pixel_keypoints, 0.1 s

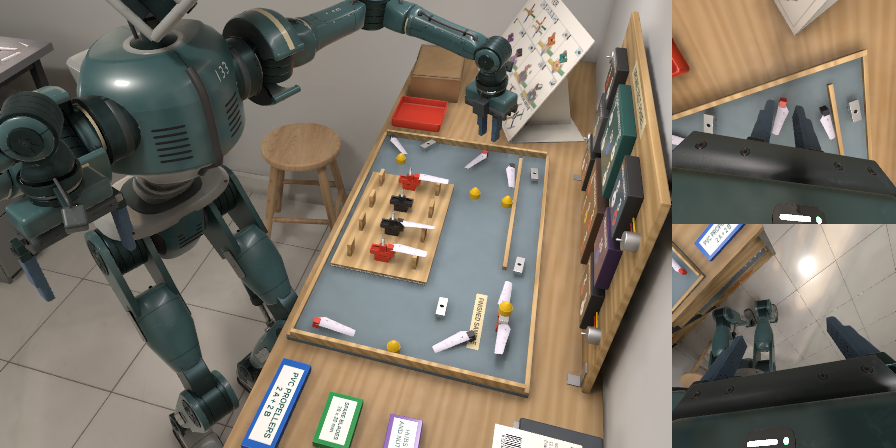R -326 53 771, 3 76 65, -66 50 -56, 110. L 361 -216 1384, 15 68 72, 66 48 -58, 26. Base. Camera 1589, -3 -76 -65

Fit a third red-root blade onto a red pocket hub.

R223450500 L653305507660373507644363507 B500500500
